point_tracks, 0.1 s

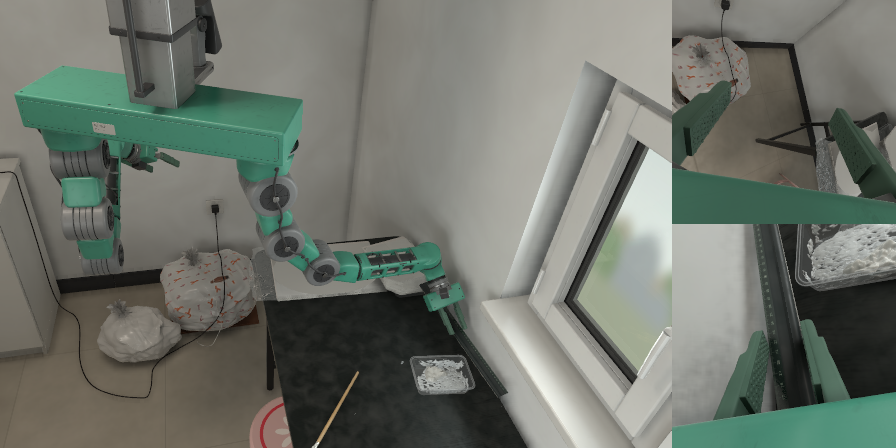R 373 328 1622, 36 92 -15, -92 34 -17, 33. L -600 -201 1847, 39 21 90, 92 -12 -37, 104. Base. Camera 1264, 8 -80 -59
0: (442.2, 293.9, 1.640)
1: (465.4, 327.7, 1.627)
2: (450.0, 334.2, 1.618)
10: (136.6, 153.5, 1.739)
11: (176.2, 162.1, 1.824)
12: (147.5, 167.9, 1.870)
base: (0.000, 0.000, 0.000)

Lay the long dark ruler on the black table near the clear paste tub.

0: (442.2, 295.4, 1.644)
1: (463.6, 329.8, 1.630)
2: (451.8, 334.8, 1.623)
10: (136.7, 153.5, 1.739)
11: (176.2, 162.1, 1.824)
12: (147.6, 167.9, 1.870)
